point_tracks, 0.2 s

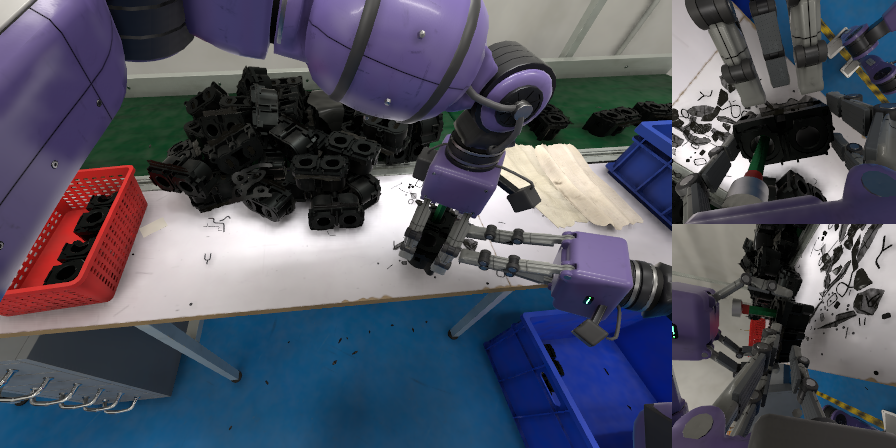R 227 45 434, -83 -18 52, 26 71 66, 20. L 170 17 468, 0 63 78, -49 67 -55, 115. Camera 460, 0 -63 -78
0: (571.7, 271.3, 0.371)
1: (476.7, 242.8, 0.421)
2: (474.6, 258.7, 0.447)
10: (457.1, 181.1, 0.374)
11: (420.1, 262.1, 0.431)
12: (443.0, 207.9, 0.505)

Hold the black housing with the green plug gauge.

0: (571.9, 271.3, 0.371)
1: (476.7, 242.9, 0.420)
2: (474.7, 258.9, 0.447)
10: (457.1, 180.3, 0.373)
11: (422.5, 255.6, 0.437)
12: (441.2, 211.5, 0.497)
